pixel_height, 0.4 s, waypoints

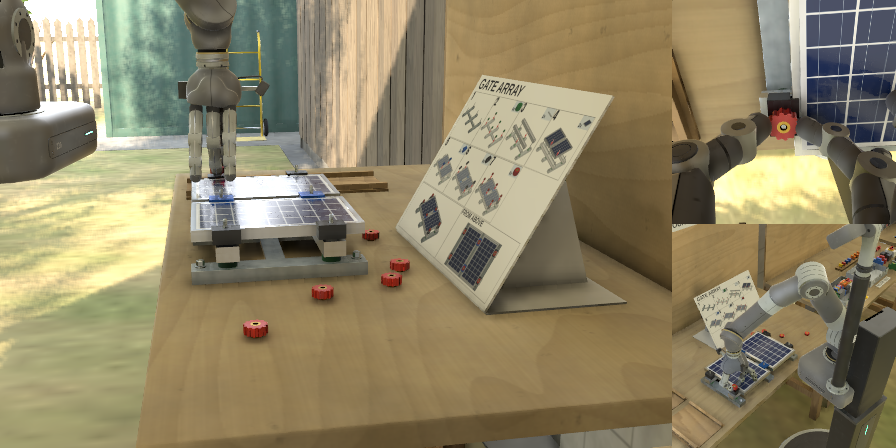R -226 249 1458, 0 100 0, 6 0 -100, 21, tips 0 -23 175, 30 94 176, 0 21 177, -30 95 176. Base. Camera 348, 0 25 97, 100 1 0

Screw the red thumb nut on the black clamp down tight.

R216160102500501500504t500497500i500500500m500502500r500500500 B500500500
